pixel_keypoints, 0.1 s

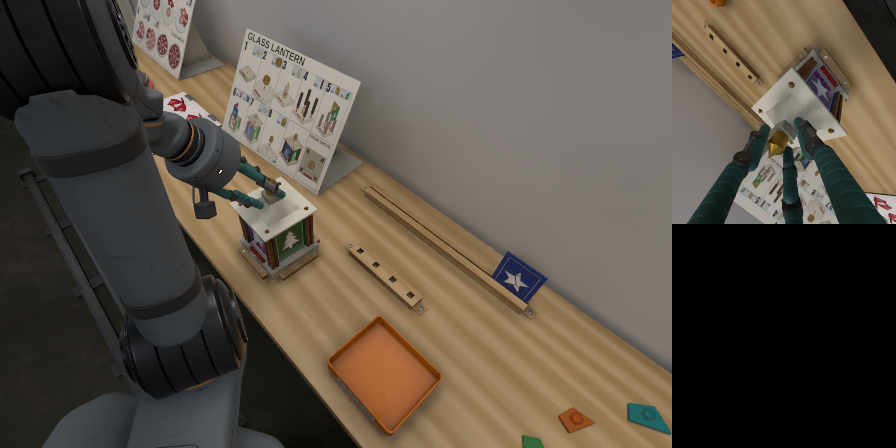R -136 -62 714, 41 26 87, -63 78 7, 44. Base. Camera 1490, 2 -65 -76

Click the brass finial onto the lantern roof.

R383407479 B500500500
